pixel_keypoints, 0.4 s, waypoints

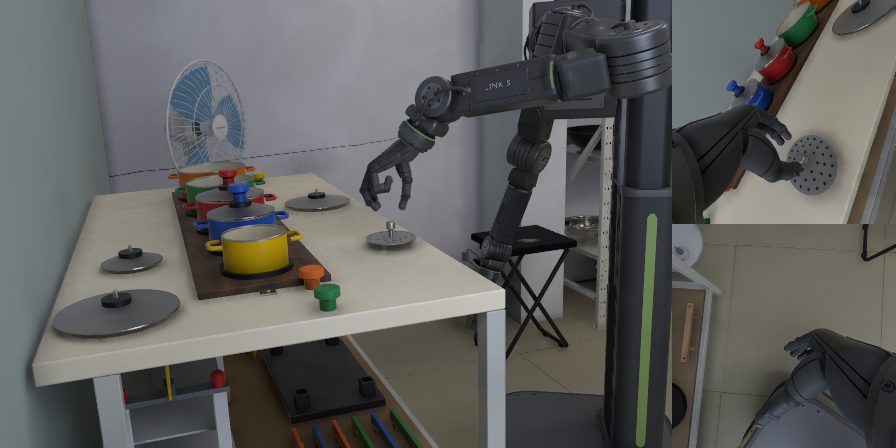R 387 261 1936, -40 79 -46, 11 54 83, 81, tips 13 -10 103, 18 89 104, 3 90 105, -11 90 102, -24 88 86. L 93 -36 1186, 6 97 24, 97 0 -26, 32, tips 13 -17 105, 20 -61 106, 6 -62 105, -8 -34 56, -18 -33 50. Base. Camera 1177, -6 -97 -24

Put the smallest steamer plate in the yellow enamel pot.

R646583500634623500632645500i500500500r500500500 L550391505568492504536492506t500500500i500500500m500500500r500500500l500500500
